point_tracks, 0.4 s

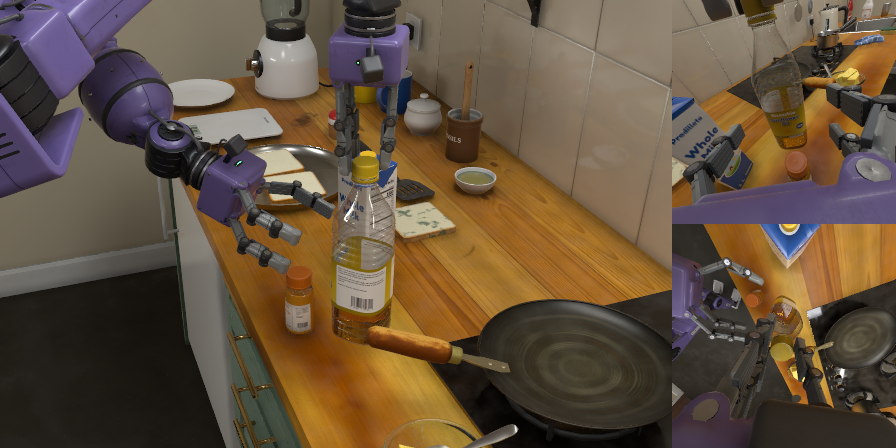R 42 -96 1090, 0 87 49, 98 11 -19, 34. L -37 10 1174, 85 49 -17, -42 45 -79, 116. Camera 763, 0 -87 -49
0: (368.3, 63.8, 1.031)
1: (346.6, 148.9, 1.095)
2: (386.6, 152.5, 1.085)
10: (239.7, 189.3, 1.194)
11: (287.5, 252.1, 1.120)
12: (329.3, 209.2, 1.227)

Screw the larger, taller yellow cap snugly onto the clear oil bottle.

0: (368.7, 63.4, 1.031)
1: (359.2, 149.7, 1.091)
2: (373.9, 151.1, 1.088)
10: (278.5, 205.8, 1.178)
11: (329.6, 270.6, 1.103)
12: (368.2, 225.6, 1.211)
